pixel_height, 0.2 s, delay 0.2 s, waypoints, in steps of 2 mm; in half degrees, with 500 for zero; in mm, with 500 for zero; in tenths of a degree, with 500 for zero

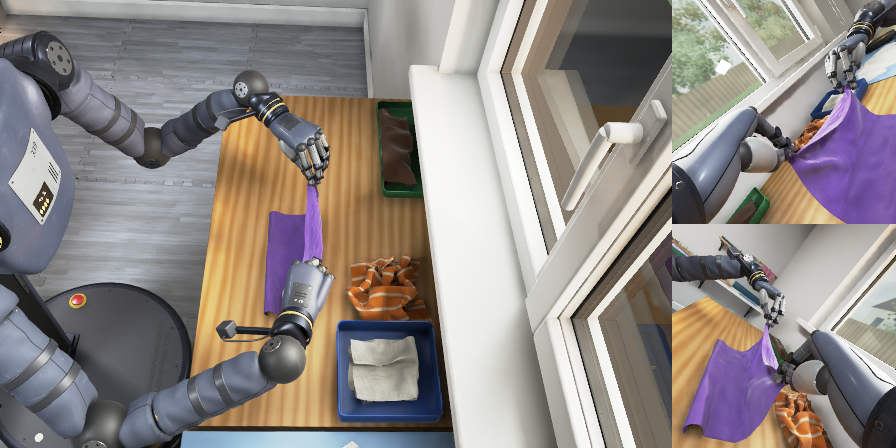R -5 968 587, 14 79 60, 17 -62 77, 0, tips 10 53 122, 20 42 122, 0 56 127, -11 43 119, -27 49 110. L 2 944 809, 41 81 -41, -58 58 57, 0, tips 13 -46 123, 22 -51 126, 9 -54 128, -11 -43 120, -28 -49 109. Base. Camera 1846, 4 80 59, 100 -5 0

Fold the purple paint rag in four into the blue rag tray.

R306281433500498500500t510531481i498486492m505484492r500499500l500501500 L313182443500499499500t506465480i496524488m496516491l500500500 B500500500
